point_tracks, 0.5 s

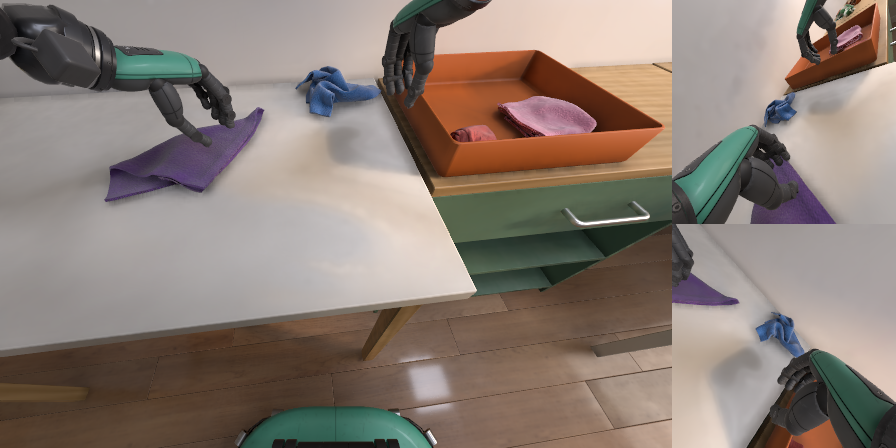R 104 -208 376, 1 60 80, -37 -74 56, 30, tips 15 24 124, 21 69 125, 4 69 125, -12 70 121, -28 72 109. L -192 -151 380, 14 44 89, -58 76 -29, 30, tips 15 -24 125, 21 -70 125, 4 -69 125, -12 -70 122, -28 -72 109. Base. Head 0 32. Camera 1086, 0 -59 -80
0: (422.8, -16.5, 0.280)
1: (409.8, 97.6, 0.362)
2: (393.0, 84.0, 0.390)
3: (0.015, 0.024, 0.124)
4: (0.021, 0.069, 0.125)
5: (0.004, 0.069, 0.125)
6: (-0.012, 0.070, 0.121)
7: (-0.028, 0.072, 0.109)
10: (152.3, 44.3, 0.273)
11: (202.3, 138.1, 0.372)
12: (225.2, 117.6, 0.387)
13: (0.015, -0.024, 0.125)
14: (0.021, -0.070, 0.125)
15: (0.004, -0.069, 0.125)
16: (-0.012, -0.070, 0.122)
17: (-0.028, -0.072, 0.109)
base: (0.000, 0.000, 0.000)
head: (-0.001, 0.559)

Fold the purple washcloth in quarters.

0: (422.8, -16.4, 0.280)
1: (409.8, 97.6, 0.362)
2: (393.0, 84.0, 0.390)
3: (0.015, 0.025, 0.124)
10: (146.3, 70.7, 0.270)
11: (198.4, 158.1, 0.370)
12: (221.4, 136.6, 0.384)
13: (0.015, -0.025, 0.125)
16: (-0.013, -0.070, 0.122)
